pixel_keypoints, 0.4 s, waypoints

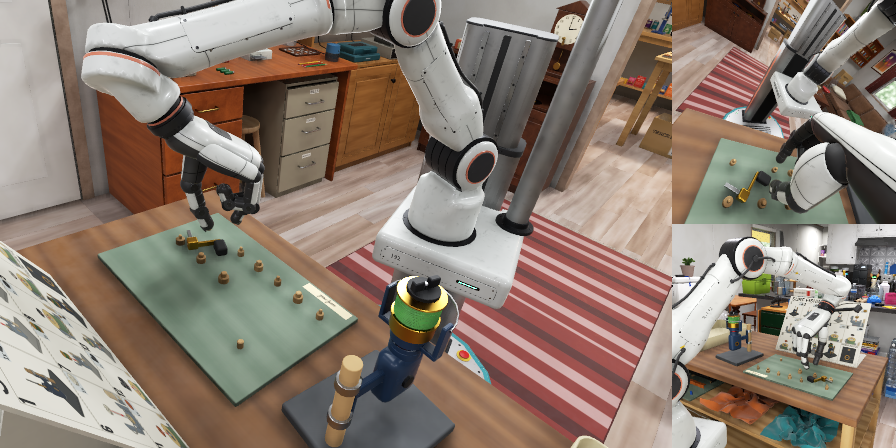R -191 -10 781, -14 84 52, 89 -12 44, 15, tips 21 40 177, 30 92 178, 2 62 106, -14 57 94, -30 56 85. Base. Camera 520, 15 -83 -53

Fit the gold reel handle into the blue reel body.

R386435547374527542396524543t500500500i499501500m500500500r500500500l500500500 B500500500
